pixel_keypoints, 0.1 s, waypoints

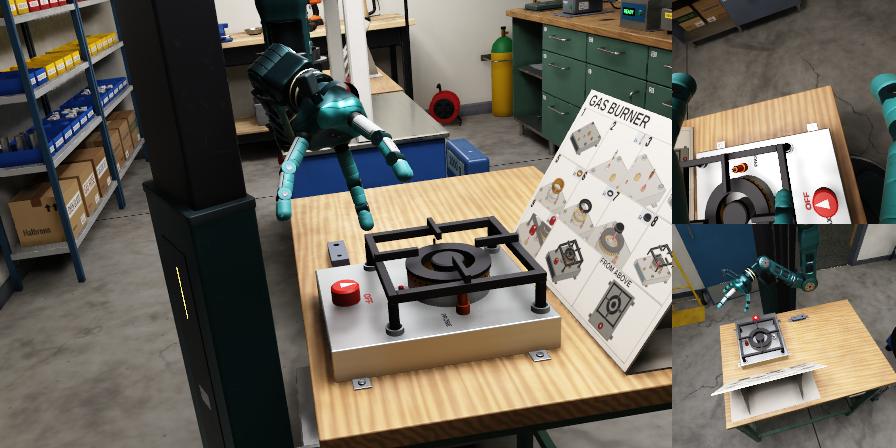R 18 -27 814, 23 92 -33, -68 39 62, 148, tips 0 -85 153, 73 42 153, -73 42 152. Base. Camera 523, -11 -92 -37

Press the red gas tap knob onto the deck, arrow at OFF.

R492340500564421500469506500t500501500i500500500m500500500 B500500500
